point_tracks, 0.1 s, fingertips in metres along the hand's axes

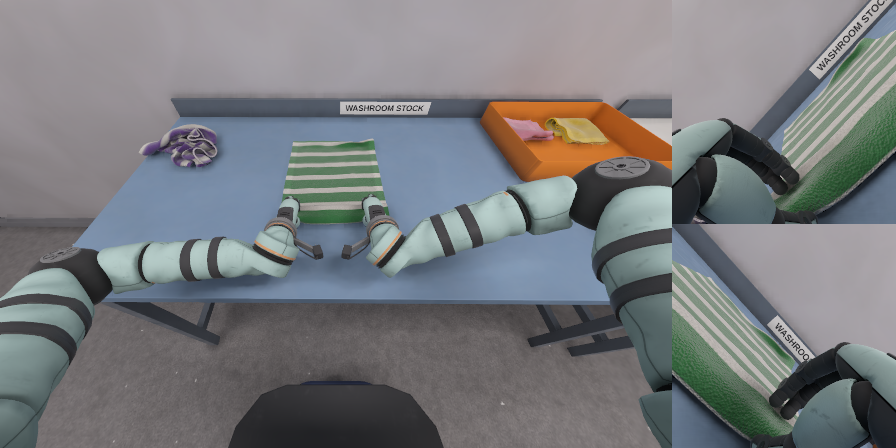R 79 -25 586, -2 12 99, -3 -99 12, 24, tips 13 21 104, 18 57 105, 3 57 105. L -104 -21 583, -2 13 99, 3 99 -13, 24, tips 13 -21 105, 17 -57 106, 4 -58 105. Base. Head 0 40. Camera 1277, 0 -60 -80
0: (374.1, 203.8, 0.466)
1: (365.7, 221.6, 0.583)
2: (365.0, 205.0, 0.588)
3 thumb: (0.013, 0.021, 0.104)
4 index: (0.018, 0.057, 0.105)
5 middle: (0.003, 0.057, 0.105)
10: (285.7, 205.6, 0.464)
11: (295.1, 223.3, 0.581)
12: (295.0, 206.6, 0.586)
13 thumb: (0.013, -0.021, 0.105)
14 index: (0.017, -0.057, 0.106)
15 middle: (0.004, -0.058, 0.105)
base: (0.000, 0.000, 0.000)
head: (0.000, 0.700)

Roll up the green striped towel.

0: (373.9, 203.8, 0.468)
1: (365.5, 218.9, 0.585)
2: (365.0, 207.7, 0.589)
3 thumb: (0.014, 0.038, 0.099)
4 index: (0.018, 0.048, 0.102)
5 middle: (0.003, 0.052, 0.103)
10: (286.0, 205.4, 0.465)
11: (295.3, 220.1, 0.583)
12: (295.2, 209.5, 0.586)
13 thumb: (0.014, -0.038, 0.099)
14 index: (0.017, -0.045, 0.102)
15 middle: (0.004, -0.052, 0.103)
